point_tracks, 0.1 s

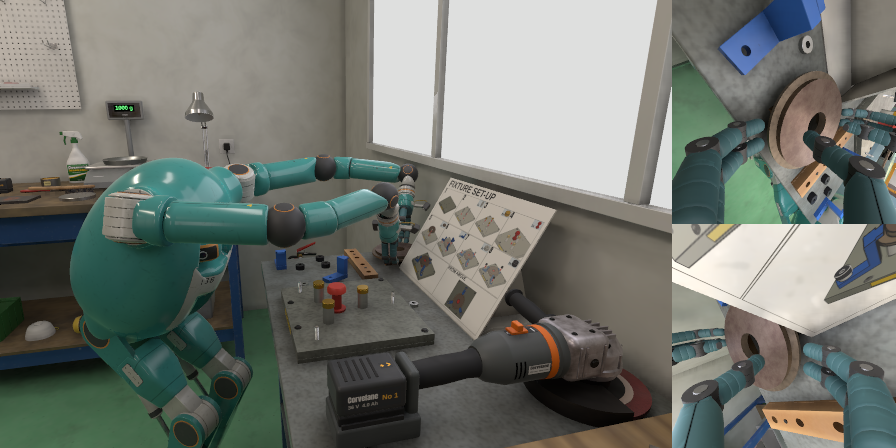R 171 81 1244, 20 65 73, -24 76 -61, 42, tips 0 -30 145, 12 29 146, -12 29 146. L 218 44 1383, -14 93 -35, -21 -37 -91, 42, tips 0 30 146, 12 -29 147, -12 -29 147. Base. Camera 455, -1 -97 -26
0: (388.2, 224.2, 1.156)
1: (394.3, 242.2, 1.262)
2: (391.1, 259.0, 1.225)
3: (0.000, -0.030, 0.145)
4: (0.012, 0.029, 0.146)
5: (-0.012, 0.029, 0.146)
10: (404.2, 203.1, 1.424)
11: (400.6, 233.1, 1.355)
12: (401.8, 239.5, 1.411)
13: (0.000, 0.030, 0.146)
14: (0.012, -0.029, 0.147)
15: (-0.012, -0.029, 0.147)
base: (0.000, 0.000, 0.000)

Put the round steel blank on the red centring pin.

0: (388.6, 228.5, 1.162)
1: (394.5, 246.0, 1.269)
2: (391.3, 262.9, 1.231)
3: (0.000, -0.030, 0.146)
10: (403.8, 206.8, 1.425)
11: (400.2, 236.9, 1.355)
12: (401.4, 243.2, 1.412)
13: (0.000, 0.031, 0.146)
14: (0.012, -0.030, 0.147)
15: (-0.012, -0.030, 0.147)
